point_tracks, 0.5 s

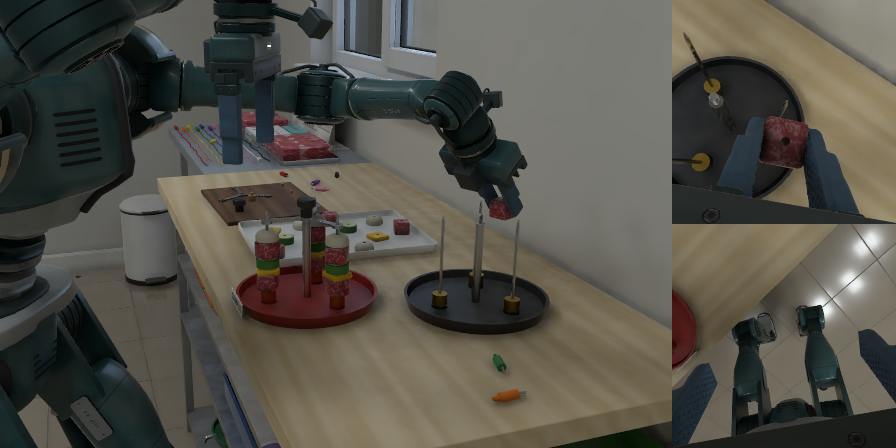R -97 -93 851, -1 95 30, -19 29 -94, 110. L 249 -31 1120, 46 63 63, 66 23 -71, 30. Base. Camera 499, 0 -95 -30
0: (245.8, 31.7, 0.815)
1: (265.1, 130.9, 0.912)
2: (230.3, 152.8, 0.790)
10: (475.0, 146.2, 1.045)
11: (516.7, 205.8, 1.102)
12: (488.9, 198.8, 1.138)
base: (0.000, 0.000, 0.000)

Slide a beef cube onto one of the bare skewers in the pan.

10: (491.7, 147.3, 1.072)
11: (531.0, 205.2, 1.130)
12: (504.8, 198.8, 1.164)
